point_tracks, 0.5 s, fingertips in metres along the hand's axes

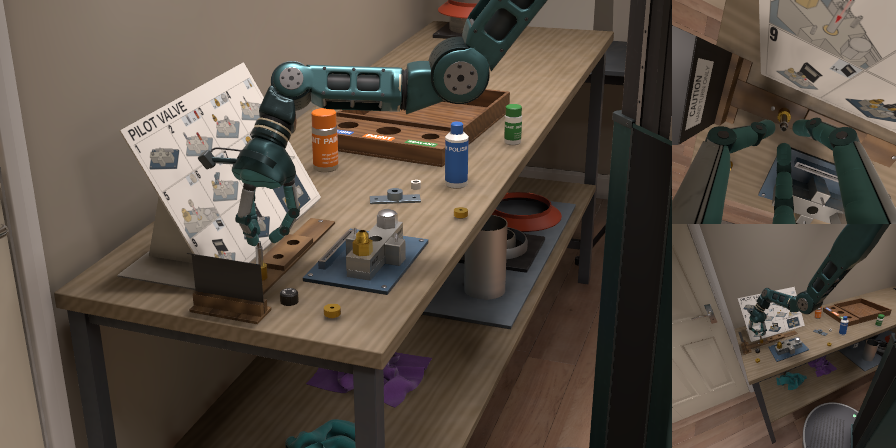R -122 14 1705, -7 92 39, 50 -31 81, 25, tips 0 -21 152, 18 10 152, -18 11 153. Base. Camera 1636, -3 -91 -40
0: (263.4, 162.3, 1.658)
1: (252.1, 236.1, 1.686)
2: (267.6, 227.4, 1.723)
3 thumb: (0.000, -0.021, 0.152)
4 index: (0.018, 0.010, 0.152)
5 middle: (-0.018, 0.011, 0.153)
base: (0.000, 0.000, 0.000)

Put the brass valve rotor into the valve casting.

0: (254.0, 183.9, 1.671)
1: (253.0, 255.8, 1.706)
2: (264.1, 248.1, 1.732)
3 thumb: (0.000, -0.013, 0.152)
4 index: (0.013, 0.008, 0.152)
5 middle: (-0.012, 0.007, 0.153)
